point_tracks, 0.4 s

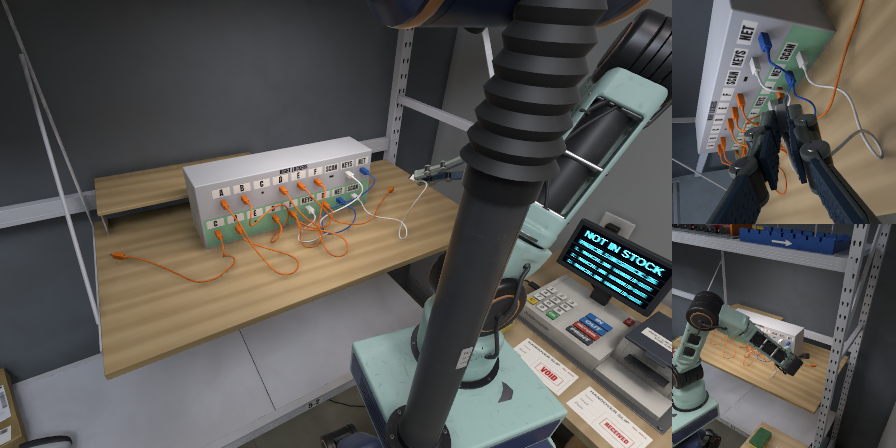R 224 -121 936, -84 15 52, 51 57 65, 10. Camera 583, 4 -83 -56
0: (470.7, 164.9, 0.873)
1: (420.3, 172.1, 0.926)
2: (424.4, 179.6, 0.946)

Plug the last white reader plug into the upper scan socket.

0: (444.1, 181.9, 0.877)
1: (394.9, 179.3, 0.922)
2: (396.2, 185.5, 0.935)
